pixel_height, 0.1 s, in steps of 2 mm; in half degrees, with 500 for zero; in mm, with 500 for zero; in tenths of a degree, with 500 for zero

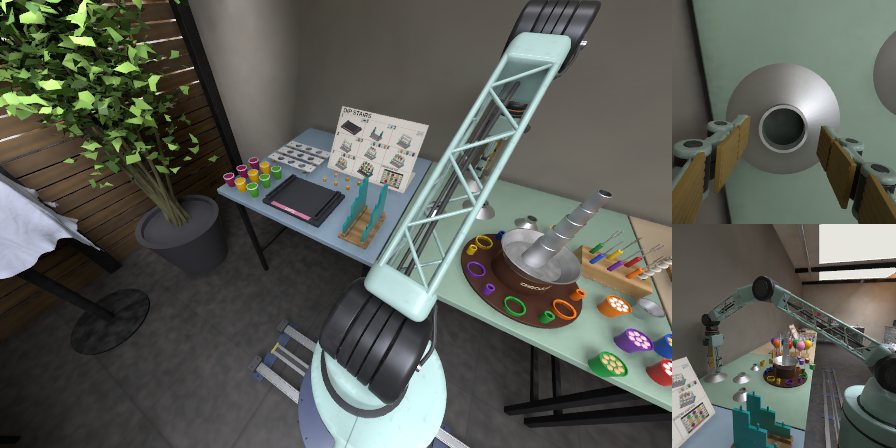R 679 597 917, 0 100 -2, -71 -2 -71, 74. Base. Camera 1443, 0 73 68, 100 0 0

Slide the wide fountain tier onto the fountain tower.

R481168421502500499500
